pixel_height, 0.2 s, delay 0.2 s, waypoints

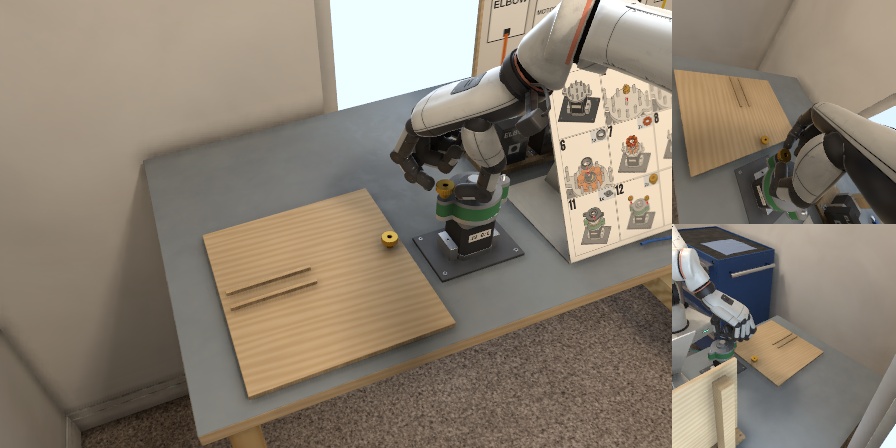R 118 513 617, 1 100 2, -86 0 52, 14, tips 24 42 155, 25 92 157, 9 62 106, -14 57 94, -30 55 84. Camera 635, -5 67 74, 100 7 0

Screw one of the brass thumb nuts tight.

R444192122498502501486t502521492i503480491m500499495r500500496l500501496
